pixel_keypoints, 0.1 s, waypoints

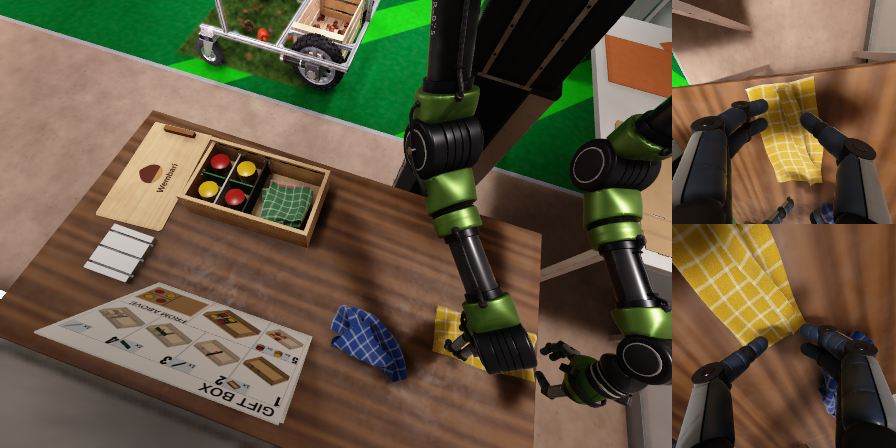R 288 262 710, -10 50 86, -61 65 -45, 35, tips 0 -26 145, 12 25 146, -12 25 146. L 482 324 697, 2 21 98, -54 83 -16, 35, tips 0 27 145, 12 -25 147, -12 -25 147. Base. Camera 813, 7 -41 -91

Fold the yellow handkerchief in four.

R652639481634646482618673483t500500500i500500500m500501500 L755734469703727473719696474t500500500i500500500m500499500 B500500500
